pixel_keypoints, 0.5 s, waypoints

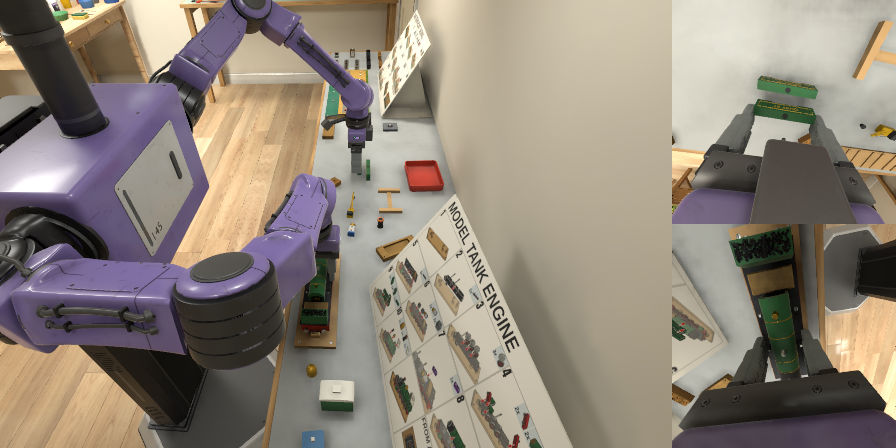R -38 105 810, 3 72 69, -100 -1 6, 48. L 62 -194 1153, 2 73 68, -5 68 -73, 79. Base. Camera 701, -3 -72 -69

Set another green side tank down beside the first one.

R478512500 L520362514519425518519402510 B500500500
